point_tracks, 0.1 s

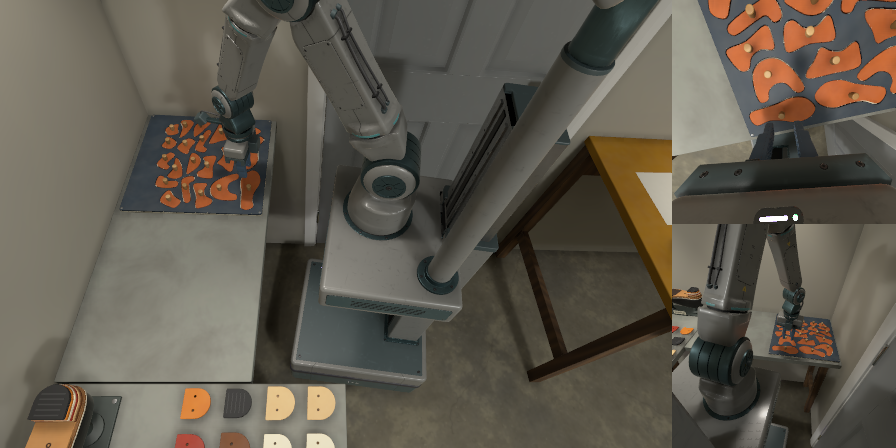R -237 -147 1015, -8 54 84, 13 -83 55, 28. Base. Camera 1687, 8 -54 -84
0: (238.0, 132.7, 0.915)
1: (241.3, 173.7, 1.002)
2: (246.1, 159.8, 1.028)
base: (0.000, 0.000, 0.000)

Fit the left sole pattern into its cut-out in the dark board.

0: (227.9, 113.9, 0.888)
1: (233.1, 157.8, 0.975)
2: (236.5, 143.7, 1.002)
